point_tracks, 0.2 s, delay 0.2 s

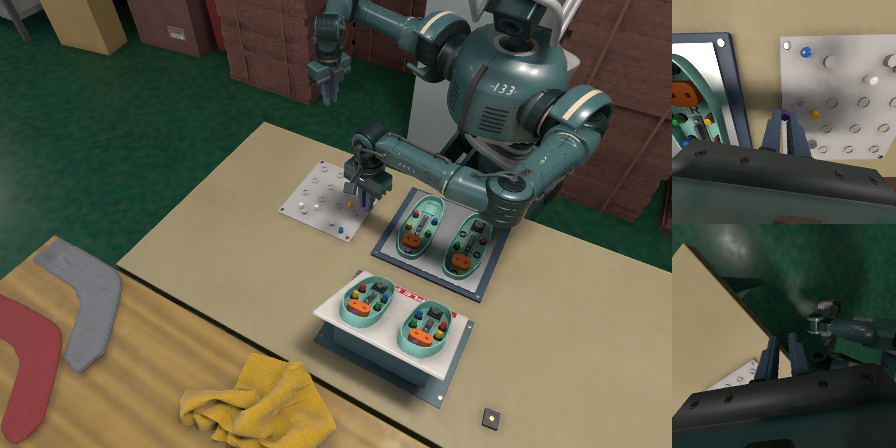R -16 -354 1299, 2 63 77, 80 -48 37, 15. L 75 -49 1135, 1 63 78, -72 -53 44, 10. Base. Camera 897, -1 -63 -77
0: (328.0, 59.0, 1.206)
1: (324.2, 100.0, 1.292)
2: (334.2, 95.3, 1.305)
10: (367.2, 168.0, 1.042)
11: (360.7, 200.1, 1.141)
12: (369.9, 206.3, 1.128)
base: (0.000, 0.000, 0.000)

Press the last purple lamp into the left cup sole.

0: (328.1, 59.0, 1.205)
1: (324.3, 99.9, 1.292)
2: (334.2, 95.3, 1.305)
10: (402.1, 177.2, 0.976)
11: (393.2, 211.8, 1.073)
12: (400.4, 215.8, 1.065)
